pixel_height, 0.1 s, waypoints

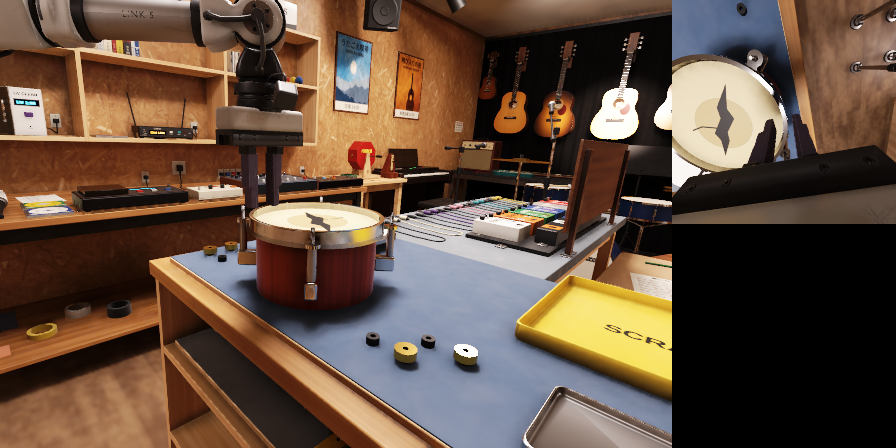R -101 91 508, 1 100 0, -72 1 -70, 24. Base. Camera 263, 1 24 97, 100 -5 0

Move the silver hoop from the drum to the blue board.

R262213149500500500500 B500500500
